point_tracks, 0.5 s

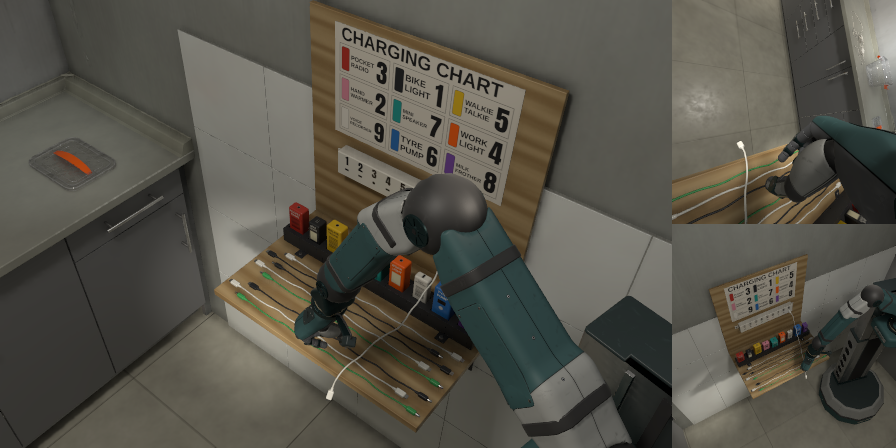R -8 230 1297, 43 50 75, -90 19 39, 15, tips 15 26 124, 15 67 125, 6 44 74. Base. Camera 1989, 0 -74 -67
0: (302.0, 317.3, 1.207)
1: (338.9, 340.3, 1.291)
2: (322.9, 342.5, 1.304)
3: (0.015, 0.026, 0.124)
4: (0.015, 0.067, 0.125)
5: (0.006, 0.044, 0.074)
base: (0.000, 0.000, 0.000)

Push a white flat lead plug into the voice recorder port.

0: (301.7, 349.3, 1.205)
1: (318.8, 380.0, 1.295)
2: (304.1, 371.8, 1.309)
base: (0.000, 0.000, 0.001)
